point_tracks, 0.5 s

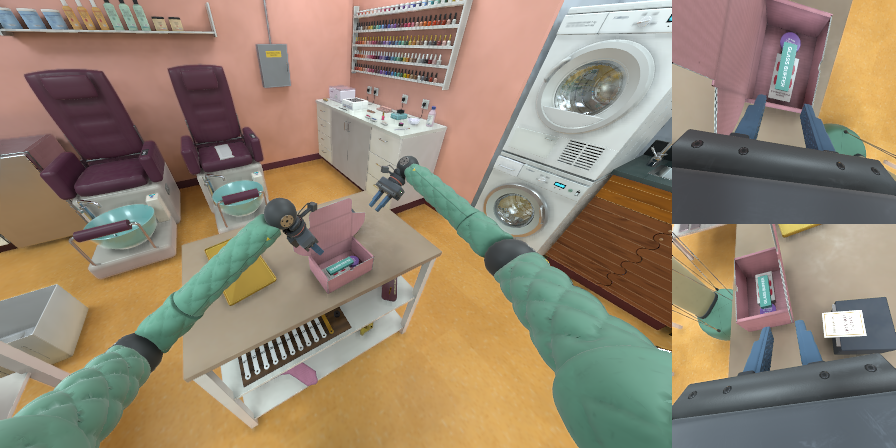R 163 -74 940, -63 77 10, -54 -53 65, 30. L -70 78 776, 40 51 76, 54 54 -65, 46. Base. Head -2 39. Camera 745, 0 -78 -63
0: (392.7, 182.8, 0.928)
1: (377.9, 208.3, 0.924)
2: (370.1, 202.6, 0.956)
10: (296.6, 228.5, 0.685)
11: (319.7, 251.4, 0.755)
12: (310.5, 240.0, 0.798)
base: (0.000, 0.000, 0.000)
head: (-0.033, 0.674)

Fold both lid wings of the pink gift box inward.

0: (389.5, 184.4, 0.932)
1: (375.0, 210.0, 0.930)
2: (367.3, 204.2, 0.962)
10: (274.3, 209.2, 0.672)
11: (295.1, 237.4, 0.742)
12: (287.7, 227.4, 0.781)
head: (-0.032, 0.673)
